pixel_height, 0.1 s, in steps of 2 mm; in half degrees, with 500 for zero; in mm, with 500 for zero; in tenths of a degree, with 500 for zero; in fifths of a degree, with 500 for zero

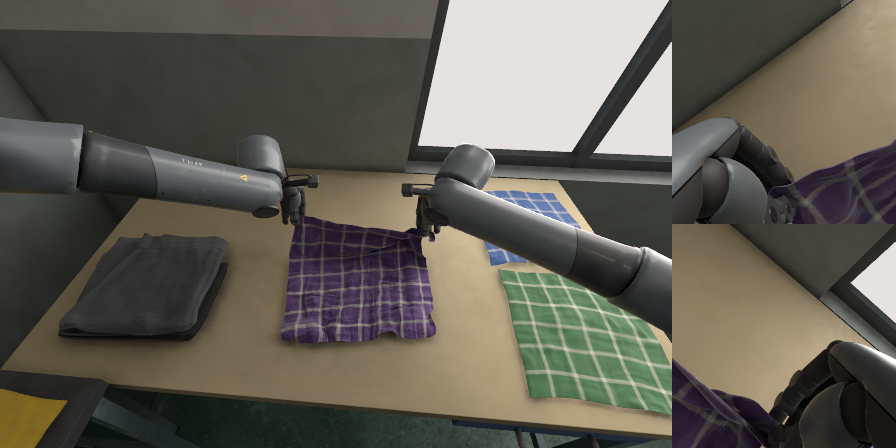R 202 503 473, -1 98 -19, 9 19 98, 0, tips 17 41 122, 24 56 124, 6 58 125, -13 51 121. L -92 503 500, 6 98 -20, -9 -19 -98, 0, tips 15 -46 121, 24 -57 124, 6 -56 123, -13 -51 121. Base. Head 5 45. Camera 1363, 0 72 70, 100 0 0

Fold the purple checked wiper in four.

R421230421497500500500t503522490i499485494m500490496r500500500 L297222420497500500500t504481491i499515494m500506497r500500500 B500500500 E501500
